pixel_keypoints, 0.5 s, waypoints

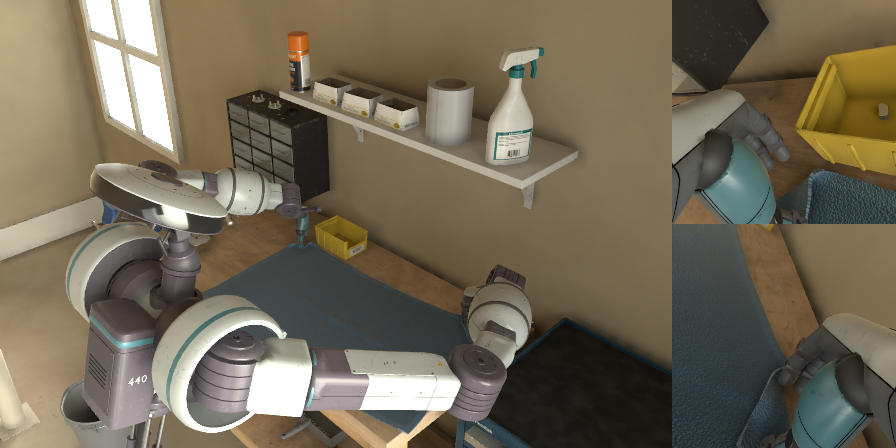R 397 291 1901, 3 86 50, -18 -49 85, 60, tips 21 18 153, 29 98 155, 6 98 154. L -120 50 2340, 3 86 51, -5 51 -86, 60, tips 21 -18 153, 30 -98 155, 6 -98 154. Camera 1255, -3 -86 -50

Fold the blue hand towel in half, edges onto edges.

R642580484644644486634621483t500501500i500500500m500500500 L460459489461514487463494491t500501501i500500500m500500500
